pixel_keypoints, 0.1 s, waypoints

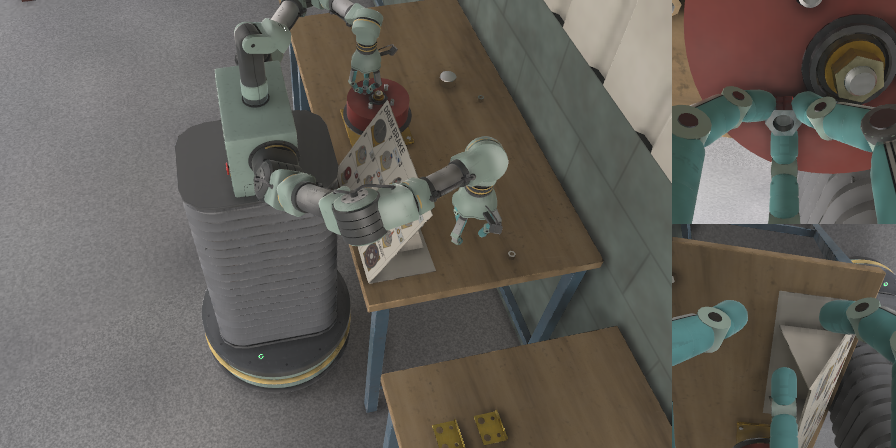R 299 13 1491, 1 60 80, -99 -13 11, 50, tips 0 -33 147, 28 16 147, -28 17 146. L 92 -426 2050, 1 60 80, 80 48 -37, 13, tips 0 14 146, 13 -7 146, -13 -7 146. Base. Camera 1518, 0 -61 -80

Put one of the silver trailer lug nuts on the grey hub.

R638456501647510500613503501t500500500i500500500m500500500 L529250501528300501527294501t500484491i478512486m521511487 B500500500
